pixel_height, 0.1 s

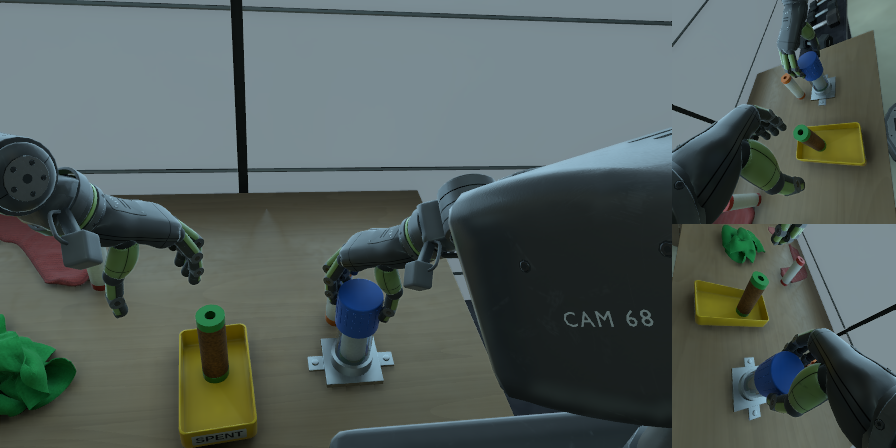R 75 538 500, 0 100 0, -89 0 46, 55, tips 15 13 124, 21 84 125, 4 84 125, -12 79 121, -28 80 109. L -173 464 439, 0 100 0, -74 0 -67, 74, tips 15 -2 125, 21 -91 125, 4 -91 125, -12 -91 121, -28 -93 108. Base. Camera 671, 5 63 78, 100 -8 0

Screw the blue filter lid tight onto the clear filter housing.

R360304131500543500483t505544485i499474495m500486496r500500500l501500500 L156288206500500500501t500500500i500500499m500499500r500500500l501501500 B500500500
